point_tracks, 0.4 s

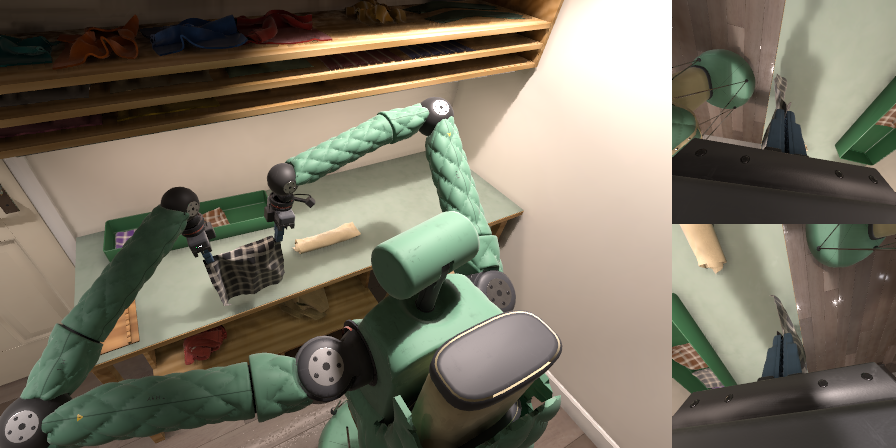R -176 39 1120, -16 77 62, 44 62 -65, 2. L -364 96 1045, 8 69 72, -44 -62 65, 2. Base. Camera 1045, 4 -74 -68
0: (280.3, 204.4, 1.046)
1: (276.4, 233.4, 1.127)
2: (278.8, 238.0, 1.113)
10: (192.5, 228.1, 0.958)
11: (206.9, 254.1, 1.052)
12: (208.6, 259.4, 1.037)
base: (0.000, 0.000, 0.000)

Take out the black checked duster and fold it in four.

0: (282.9, 207.0, 1.037)
1: (279.3, 236.2, 1.119)
2: (281.5, 240.4, 1.106)
10: (192.5, 231.5, 0.949)
11: (206.6, 258.0, 1.041)
12: (208.1, 262.8, 1.028)
